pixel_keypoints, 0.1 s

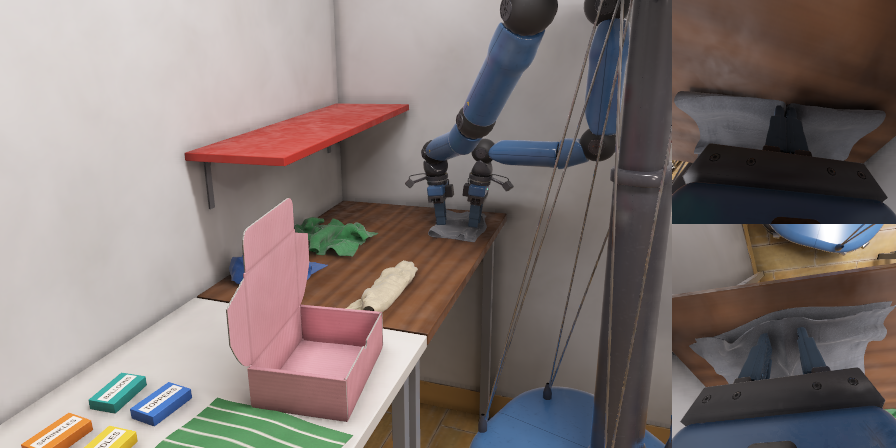R 433 -10 1985, -5 94 34, -36 30 -88, 38. L 337 -11 2025, 15 95 27, 36 -30 88, 4. Base. Camera 642, -5 -95 -31

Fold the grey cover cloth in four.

R646438497640488501637497496 L600439500605493498603495502 B500500500
